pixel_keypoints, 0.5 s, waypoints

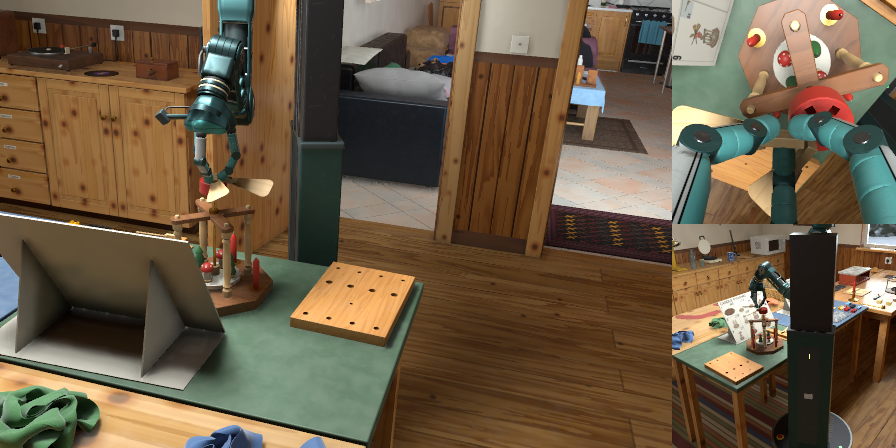R -250 -100 1356, -4 93 38, 30 -35 89, 12, tips 0 -13 152, 11 7 152, -14 8 153. Base. Camera 1502, 5 -92 -38

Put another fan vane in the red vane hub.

R374343502373432504379428500t500501499i499500500m502499499 B500500500
